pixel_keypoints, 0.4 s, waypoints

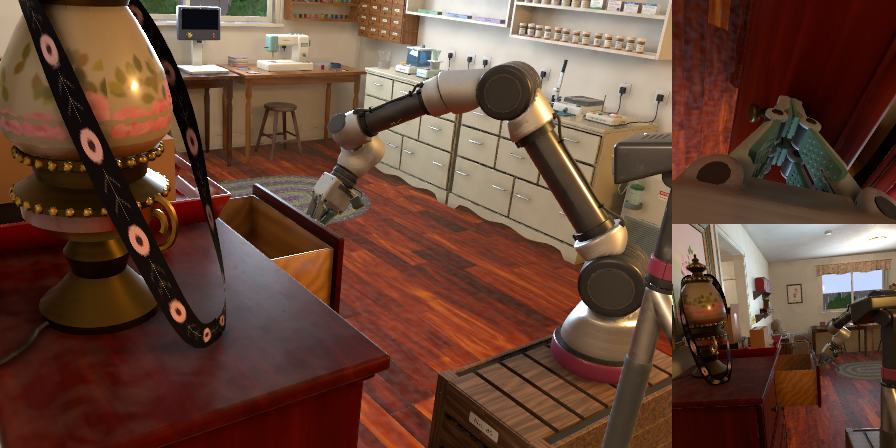R -70 24 1515, -55 83 -4, -62 -44 -64, 0. Camera 1579, 6 -93 -36

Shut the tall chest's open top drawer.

R464463470434528465429522465
